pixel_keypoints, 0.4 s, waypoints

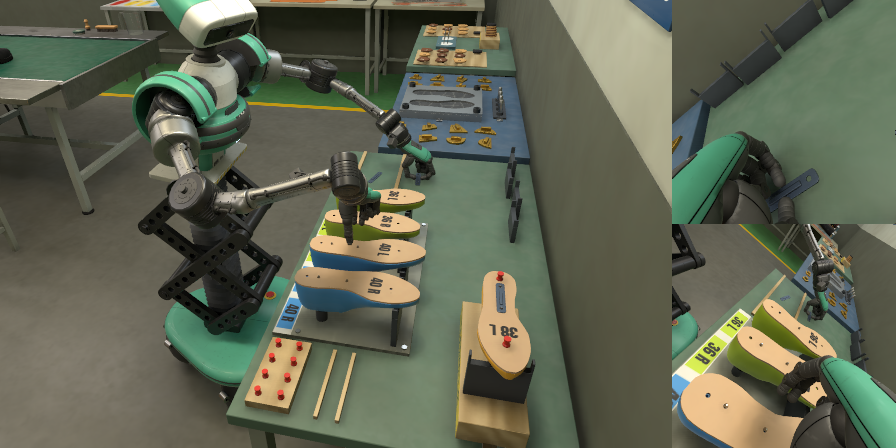R 40 11 1097, 5 82 56, 27 -56 79, 58, tips 15 10 124, 24 83 125, 6 83 125, -10 40 66, -21 39 60. L 269 -143 1634, 3 83 56, -99 -6 14, 4, tips 18 -33 106, 19 -60 107, 6 -43 69, -9 -40 61, -21 -40 56. Base. Camera 802, -3 -83 -56

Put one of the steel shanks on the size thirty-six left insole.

R515435500t500499500i500500500m500500500r500500500l501500500 L583369485578420485582421486t501492495i501509496m500500496r499500496l500499497 B500500500
